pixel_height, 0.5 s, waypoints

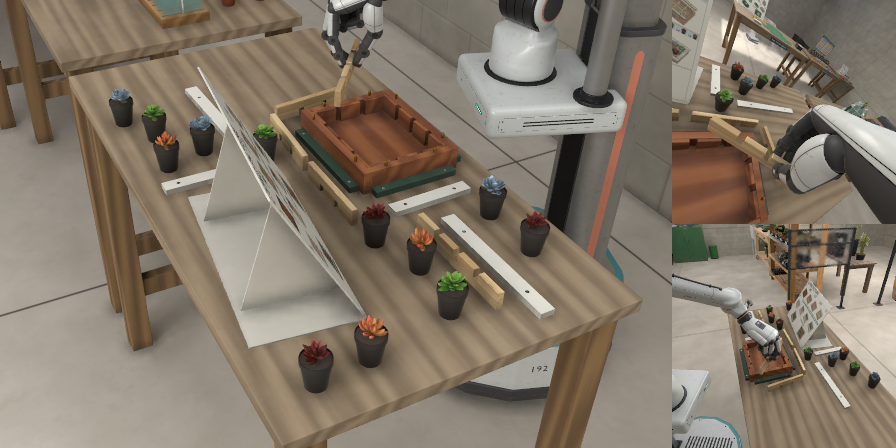R 40 769 1606, -6 100 3, -98 -7 19, 5, tips 22 52 176, 34 78 178, 9 79 177, -14 60 79, -31 59 73. Base. Camera 914, 1 60 80, 100 -1 0

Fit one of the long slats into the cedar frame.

R356080138498434499495t505537484i496482492m498482490r500500500l501500501
